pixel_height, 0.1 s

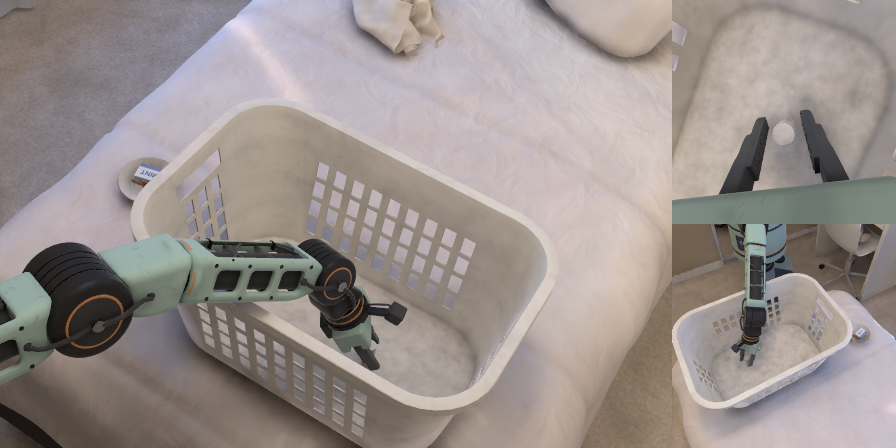R 176 1363 803, 43 90 -4, -1 -4 -100, 36. Camera 1423, 7 79 61, 100 -8 0

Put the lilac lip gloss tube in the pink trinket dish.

R374355057
